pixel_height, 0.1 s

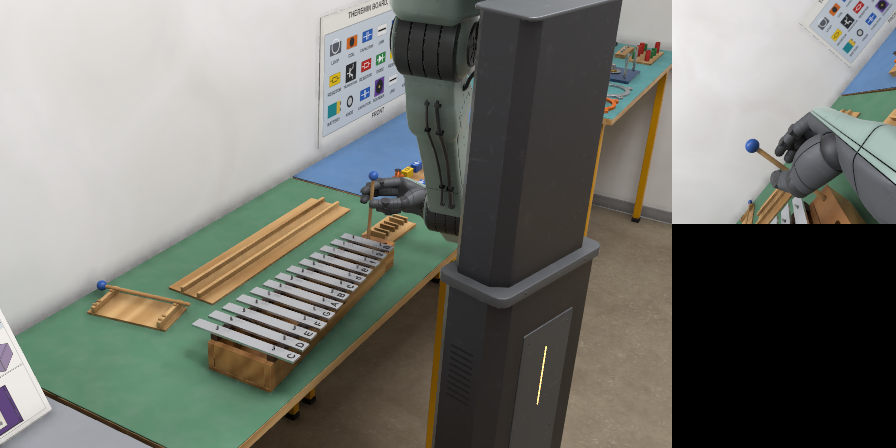R 102 834 1822, -92 -2 -40, -40 -5 91, 23, tips 19 35 149, 31 77 150, 8 77 150, -13 48 80. Base. Camera 994, 1 44 90, 100 -3 0

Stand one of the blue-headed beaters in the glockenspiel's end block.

R373199160496500497500t500500500i500500500m500500500r500500500 B500500500
